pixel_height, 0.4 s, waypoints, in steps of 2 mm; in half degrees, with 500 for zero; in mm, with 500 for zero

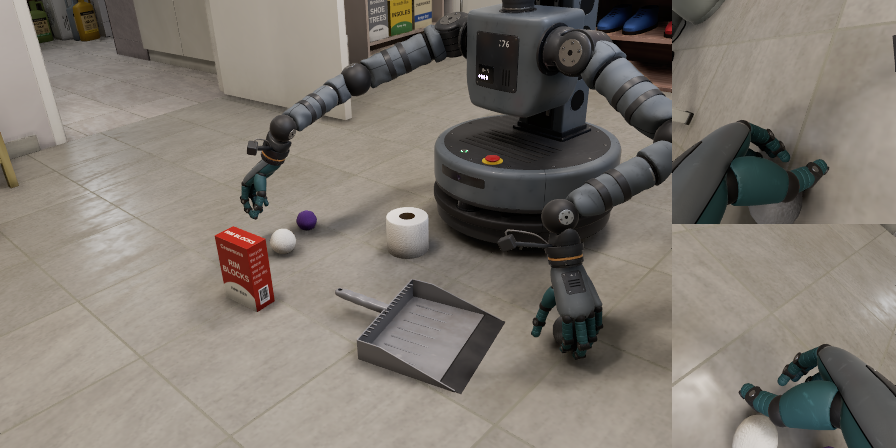R -234 650 1369, 11 96 -24, -85 22 48, 33, tips 58 38 118, 21 77 125, 4 95 125, -12 78 121, -28 67 109. L 360 727 915, 2 97 23, -11 -23 97, 33, tips 58 -38 118, 21 -77 125, 4 -95 125, -12 -79 122, -28 -67 109. Camera 762, -4 45 89, 100 8 0

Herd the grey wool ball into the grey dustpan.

R262211056500500500501t500500501i500500500m500500500r500501500l500500500 L554330018498441506501t499501501i501500500m500500500r499502500l500500500
